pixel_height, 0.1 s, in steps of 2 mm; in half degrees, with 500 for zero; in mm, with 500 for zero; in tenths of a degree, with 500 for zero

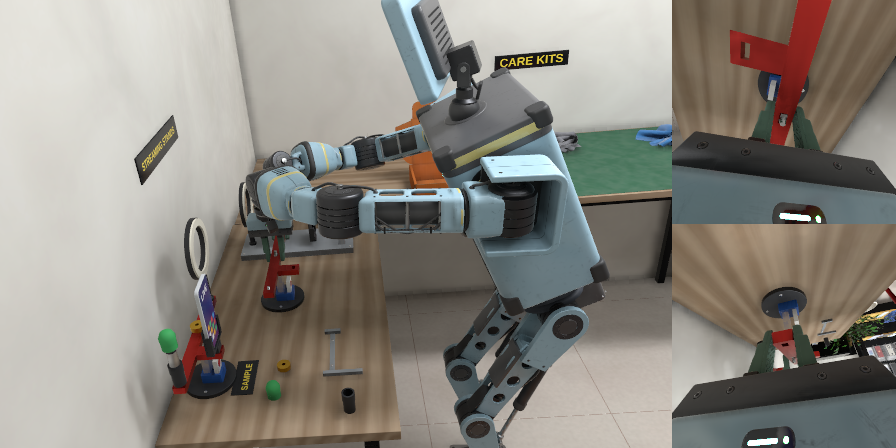R -226 767 1403, -1 77 -64, 100 0 -1, 26. L -227 758 1278, 0 100 1, -100 0 1, 26. Base. Camera 1703, -4 47 88, 100 9 0

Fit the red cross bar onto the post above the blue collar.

R280234468500500500474 L275255472500500500520 B500500500
